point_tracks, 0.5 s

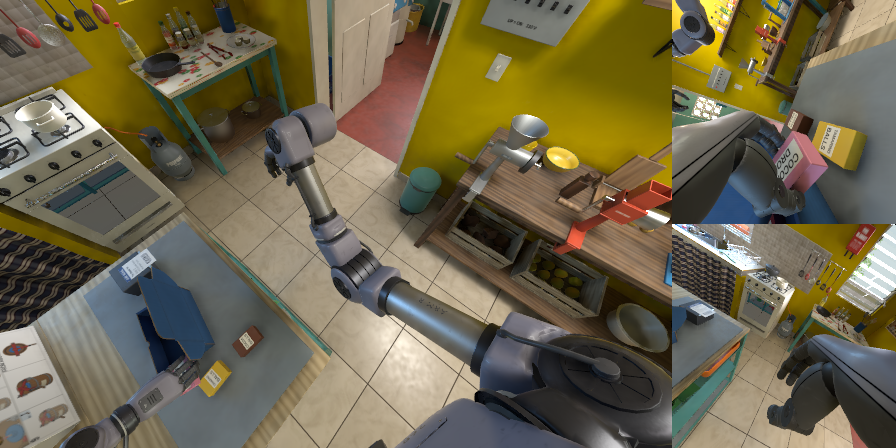R -149 -131 626, -8 57 82, -77 -56 31, 36, tips 15 22 124, 23 72 125, 5 73 125, -13 73 122, -34 73 109. L -448 445 665, -13 5 99, -87 48 -14, 50, tips 15 -10 124, 23 -75 125, 5 -75 125, -13 -75 121, -33 -69 109. Base. Camera 913, 0 -47 -88
0: (275.7, 138.5, 0.527)
1: (288.5, 181.2, 0.617)
2: (274.7, 171.2, 0.634)
3: (0.015, 0.022, 0.124)
4: (0.023, 0.072, 0.125)
5: (0.005, 0.073, 0.125)
6: (-0.013, 0.073, 0.122)
7: (-0.034, 0.073, 0.109)
10: (157.9, 403.2, 0.546)
11: (172.8, 379.7, 0.660)
12: (195.4, 366.2, 0.670)
13: (0.015, -0.010, 0.124)
14: (0.023, -0.075, 0.125)
15: (0.005, -0.075, 0.125)
16: (-0.013, -0.075, 0.121)
17: (-0.033, -0.069, 0.109)
base: (0.000, 0.000, 0.000)

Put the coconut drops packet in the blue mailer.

0: (275.7, 138.3, 0.527)
1: (288.5, 181.1, 0.617)
2: (274.7, 171.1, 0.634)
6: (-0.014, 0.073, 0.122)
10: (142.0, 360.1, 0.582)
11: (158.1, 347.8, 0.692)
12: (175.4, 336.0, 0.705)
13: (0.016, -0.023, 0.123)
14: (0.022, -0.068, 0.124)
15: (0.005, -0.070, 0.124)
16: (-0.013, -0.073, 0.121)
